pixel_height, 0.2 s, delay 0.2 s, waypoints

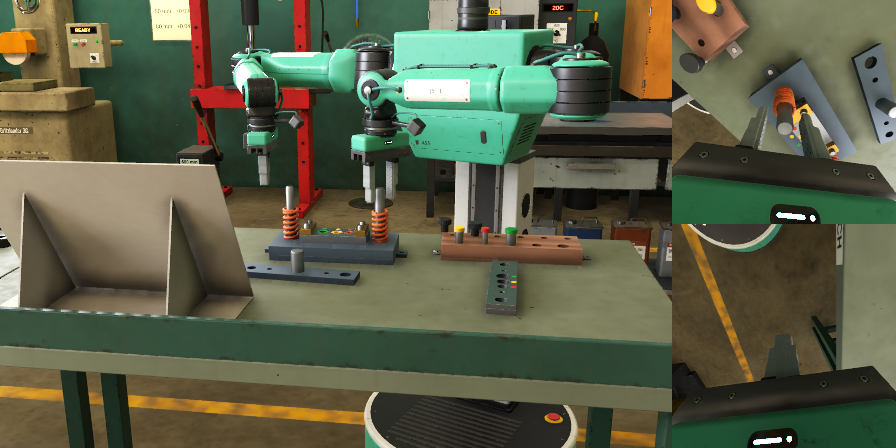R -178 384 1784, 0 100 0, -17 0 -98, 0. L 83 347 1460, 0 100 0, -82 0 -57, 41. Base. Camera 474, 0 27 96, 100 2 0

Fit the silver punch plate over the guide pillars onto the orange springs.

R264179091500501500500 L391181158500512500529 B500500499
